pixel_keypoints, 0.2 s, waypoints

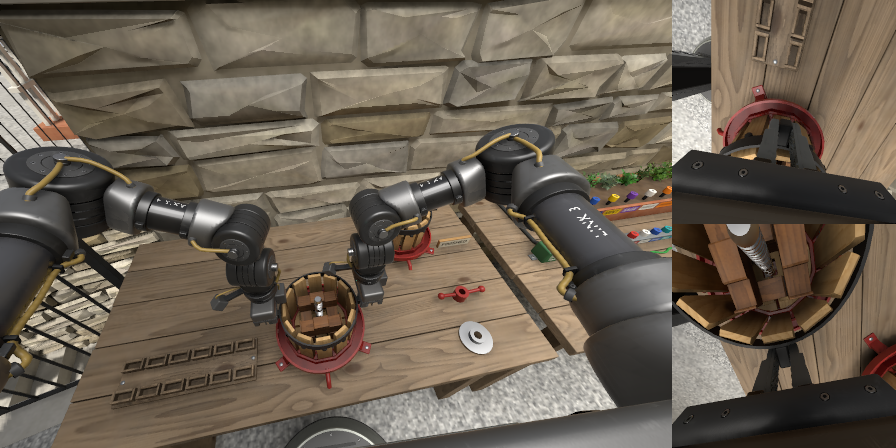R 69 192 653, 0 69 73, -19 -71 68, 16. L -156 222 624, 0 69 73, -18 -71 68, 16. Base. Camera 773, 0 -69 -73

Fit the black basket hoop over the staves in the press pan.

R530572500529623492523597507 L426597500436619507436648492 B500500500
